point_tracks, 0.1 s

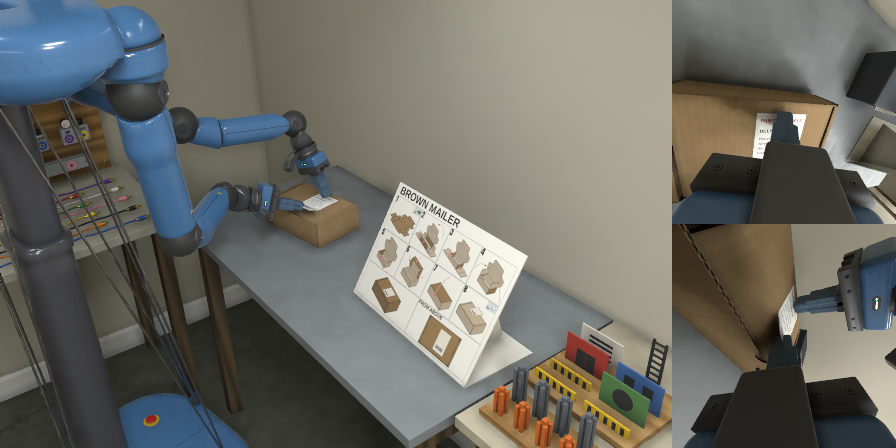R -107 -53 1976, 89 10 44, 22 -95 -23, 0. L -30 -92 2032, 40 86 32, 61 1 -79, 0. Base. Camera 1803, -6 -87 -49
0: (257.6, 199.5, 1.923)
1: (296.5, 207.7, 1.979)
2: (298.0, 200.8, 1.974)
10: (307.6, 155.2, 1.993)
11: (326.7, 191.5, 2.024)
12: (322.6, 191.7, 2.040)
base: (0.000, 0.000, 0.000)

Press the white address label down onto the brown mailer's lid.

0: (257.7, 198.6, 1.922)
1: (296.3, 208.2, 1.979)
2: (298.3, 199.0, 1.972)
10: (307.5, 155.8, 1.994)
11: (326.6, 192.1, 2.025)
12: (322.5, 192.3, 2.041)
